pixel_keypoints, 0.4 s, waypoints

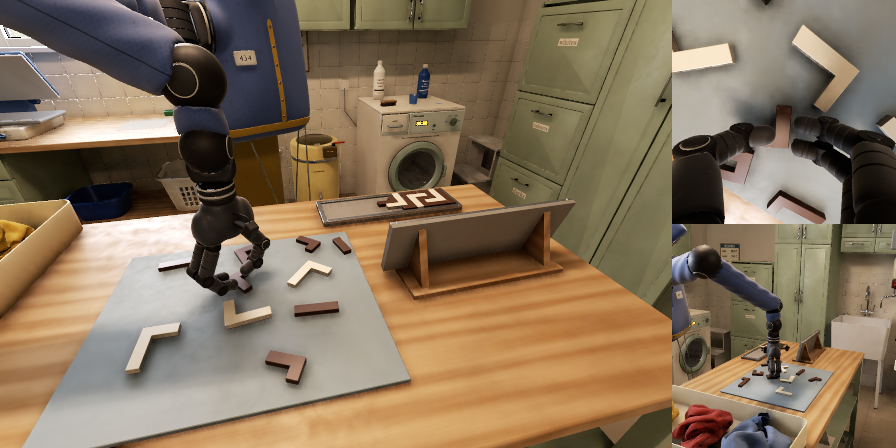R -195 108 609, 1 86 51, -64 40 -65, 19, tips 0 -22 158, 15 20 160, -15 20 160. Camera 430, -1 -86 -52

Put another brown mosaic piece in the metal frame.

R390509510411577512393594506t500500500i500500500m500500500
